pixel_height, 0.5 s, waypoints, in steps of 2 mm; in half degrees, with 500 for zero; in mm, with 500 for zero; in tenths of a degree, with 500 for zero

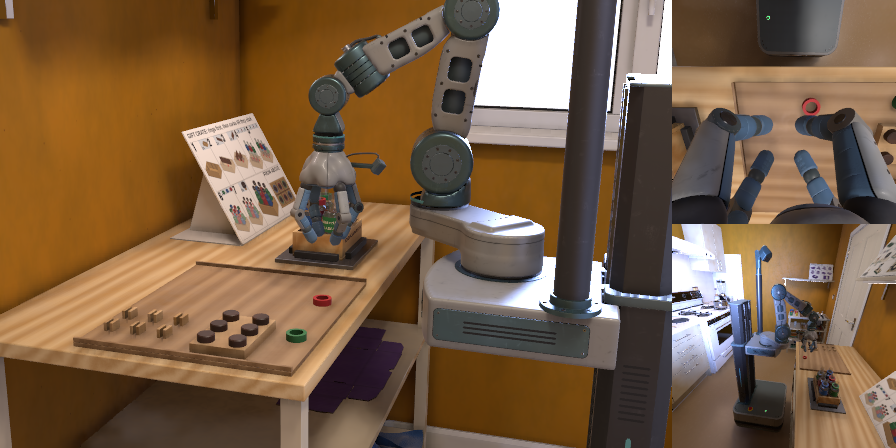R -11 398 1507, -1 100 1, -88 0 -48, 44, tips 0 -31 157, 31 0 157, 0 32 158, -31 0 157. Base. Camera 1331, 0 25 97, 100 -1 0

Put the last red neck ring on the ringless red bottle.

R322259447499500500500t500500500i499500500m500500500r500500500 B500500500
